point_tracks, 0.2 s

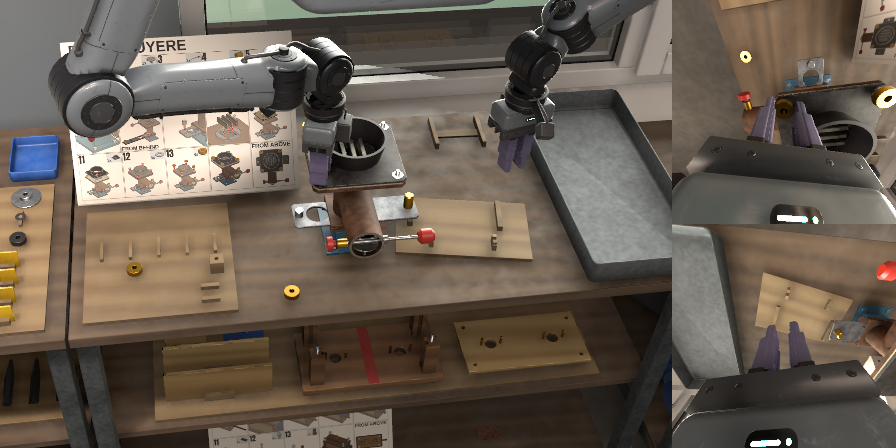R 302 -109 1686, -4 72 69, -91 26 -32, 18. L -26 -89 1634, -4 72 69, 16 -68 72, 27. Base. Camera 2075, 4 -72 -69
0: (522.8, 103.1, 1.602)
1: (520.1, 156.8, 1.692)
2: (501.4, 161.9, 1.680)
10: (322.0, 112.0, 1.551)
11: (321.8, 160.6, 1.651)
12: (317.0, 178.6, 1.617)
base: (0.000, 0.000, 0.000)

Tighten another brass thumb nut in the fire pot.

0: (523.2, 103.1, 1.602)
1: (520.6, 156.8, 1.691)
2: (501.8, 162.0, 1.679)
10: (322.7, 112.3, 1.550)
11: (323.6, 166.6, 1.639)
12: (316.6, 173.0, 1.627)
